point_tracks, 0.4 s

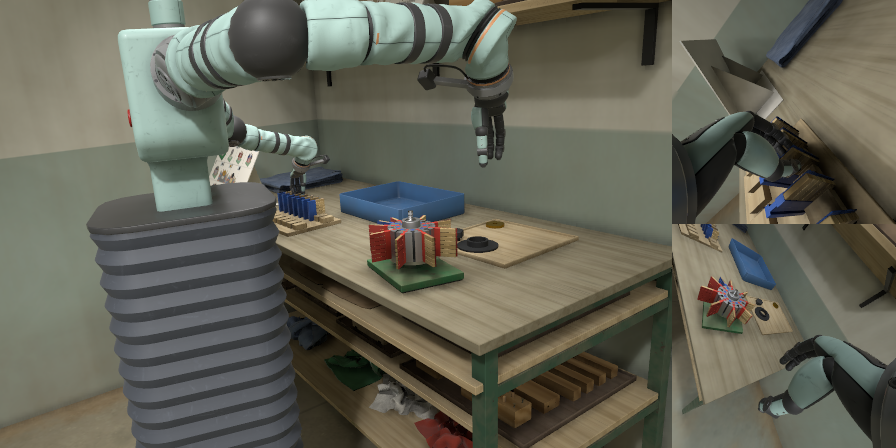R 239 -107 815, 8 96 27, 47 -27 84, 52, tips 13 7 105, 17 72 105, 4 72 105. L -130 -107 1885, 9 96 27, 56 18 -81, 15, tips 13 -26 105, 18 -53 105, 3 -53 106. Base. Camera 1286, -8 -96 -27
0: (487.3, 75.4, 0.782)
1: (481.9, 158.7, 0.785)
2: (492.4, 151.1, 0.845)
3: (0.013, 0.007, 0.105)
4: (0.017, 0.072, 0.105)
5: (0.004, 0.072, 0.105)
10: (295.5, 160.6, 1.852)
11: (301.5, 194.1, 1.871)
12: (296.6, 192.9, 1.899)
13: (0.013, -0.026, 0.105)
14: (0.018, -0.053, 0.105)
15: (0.003, -0.053, 0.106)
base: (0.000, 0.000, 0.000)

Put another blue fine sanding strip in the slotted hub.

0: (487.3, 75.4, 0.782)
1: (481.8, 158.7, 0.784)
2: (492.4, 151.1, 0.845)
10: (295.5, 160.7, 1.852)
11: (300.4, 193.9, 1.877)
12: (297.6, 193.2, 1.893)
13: (0.013, -0.035, 0.104)
14: (0.018, -0.046, 0.105)
15: (0.003, -0.042, 0.105)
